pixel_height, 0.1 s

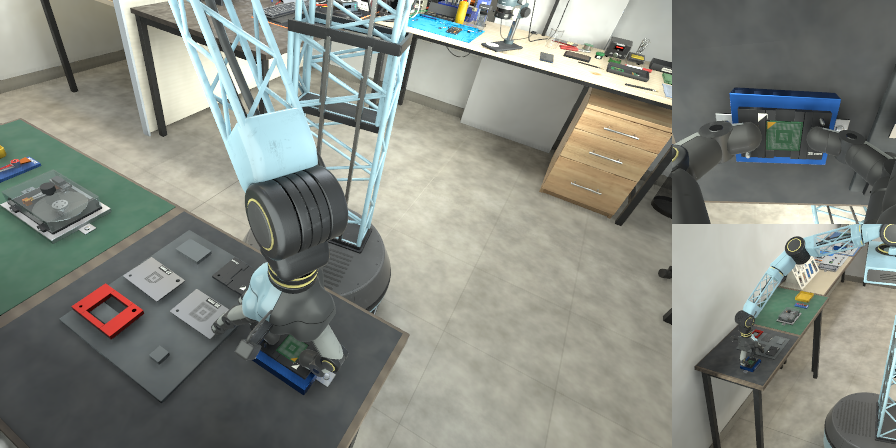R -12 542 328, 0 100 3, -86 -1 51, 40, tips 0 -33 158, 30 110 168, 0 31 160, -30 111 168. Camera 572, 7 65 75, 99 -11 0

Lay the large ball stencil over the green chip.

R288345042500500500517t500492506i500511492m500508507r500512491
